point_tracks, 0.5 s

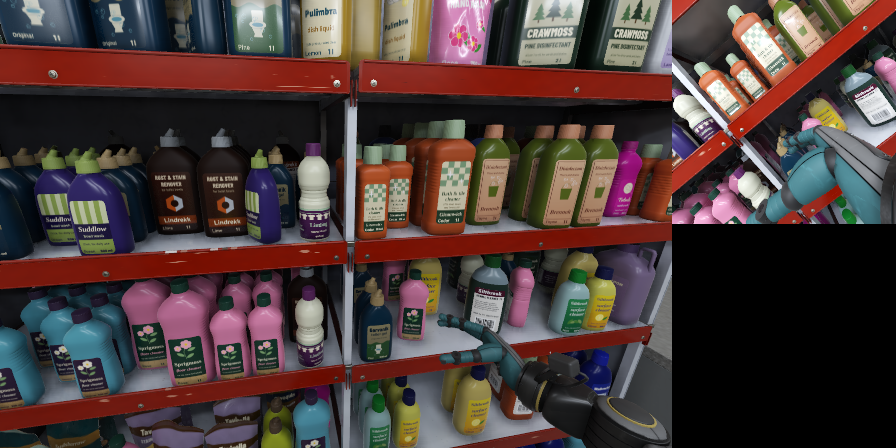R 183 192 478, -95 -5 32, 32 -29 90, 81, tips 13 -10 103, 20 89 104, 5 90 105. Base. Head -2 18. Camera 1603, 0 -95 -30
0: (527.1, 350.6, 0.440)
1: (445.2, 358.5, 0.432)
2: (443.3, 319.3, 0.523)
3: (0.013, -0.010, 0.103)
4: (0.020, 0.089, 0.104)
5: (0.005, 0.090, 0.105)
base: (0.000, 0.000, 0.000)
head: (-0.029, 0.307)

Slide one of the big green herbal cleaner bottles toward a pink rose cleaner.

0: (527.0, 349.4, 0.444)
1: (446.0, 357.2, 0.437)
2: (443.9, 318.6, 0.528)
base: (0.095, -0.070, -0.134)
